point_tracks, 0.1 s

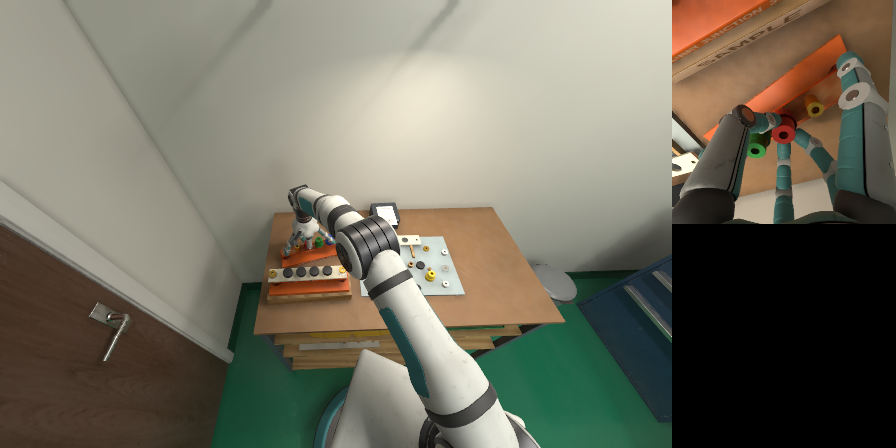R -115 74 986, 0 65 76, -28 -73 62, 23, tips 0 -19 145, 91 -30 145, 11 15 146, -12 16 145, -100 -32 140. Base. Camera 1738, 0 -65 -76
0: (304.0, 221.9, 0.894)
1: (307.9, 245.1, 0.973)
2: (305.7, 237.0, 0.999)
3: (0.000, -0.019, 0.145)
4: (0.091, -0.030, 0.145)
5: (0.011, 0.015, 0.146)
6: (-0.012, 0.016, 0.145)
7: (-0.100, -0.032, 0.140)
base: (0.000, 0.000, 0.000)

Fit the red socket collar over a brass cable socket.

0: (304.0, 222.2, 0.895)
1: (307.5, 243.9, 0.978)
2: (306.1, 238.7, 0.995)
3: (0.000, -0.014, 0.143)
4: (0.091, -0.029, 0.145)
5: (0.009, 0.011, 0.143)
6: (-0.009, 0.012, 0.143)
7: (-0.100, -0.033, 0.140)
